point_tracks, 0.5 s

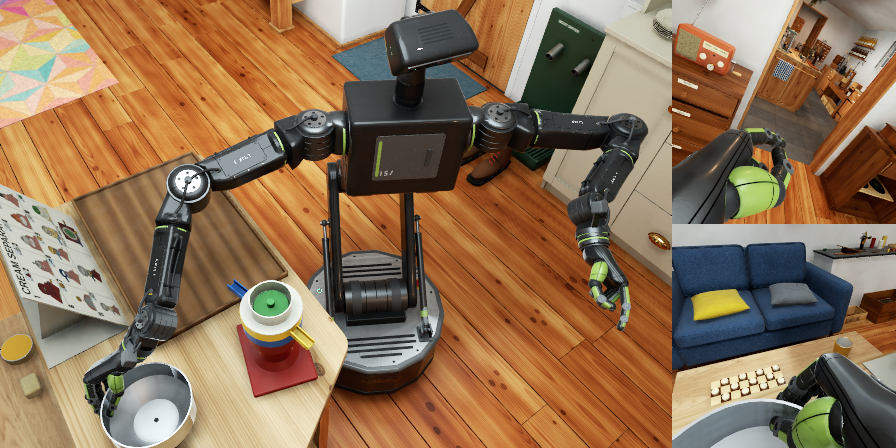R -471 383 1143, -5 97 25, -100 -4 -1, 0, tips 15 40 124, 21 52 125, 4 54 125, -13 52 122, -28 51 109. L 507 172 1117, -58 80 -15, -78 -49 39, 0, tips 32 -78 94, 29 -110 121, 6 -40 64, -10 -37 59, -22 -38 54. Base. Camera 1965, 3 -65 -76
0: (101.8, 356.9, 1.113)
1: (110.1, 410.2, 1.143)
2: (100.4, 409.8, 1.143)
3: (0.015, 0.040, 0.124)
4: (0.021, 0.052, 0.125)
5: (0.004, 0.054, 0.125)
6: (-0.013, 0.052, 0.122)
7: (-0.028, 0.051, 0.109)
10: (618.3, 260.4, 1.135)
11: (583.2, 306.2, 1.121)
12: (592.8, 311.8, 1.113)
13: (0.032, -0.078, 0.094)
14: (0.029, -0.110, 0.121)
15: (0.006, -0.040, 0.064)
16: (-0.010, -0.037, 0.059)
17: (-0.022, -0.038, 0.054)
base: (0.000, 0.000, 0.000)

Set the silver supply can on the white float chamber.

0: (97.0, 353.9, 1.104)
1: (108.8, 407.8, 1.133)
2: (99.1, 407.7, 1.134)
3: (0.020, 0.074, 0.105)
4: (0.019, 0.034, 0.115)
5: (0.005, 0.043, 0.120)
6: (-0.012, 0.045, 0.119)
7: (-0.028, 0.050, 0.109)
10: (618.3, 260.4, 1.135)
11: (583.2, 306.3, 1.121)
12: (592.7, 311.8, 1.113)
13: (0.033, -0.078, 0.094)
16: (-0.010, -0.037, 0.058)
17: (-0.022, -0.037, 0.055)
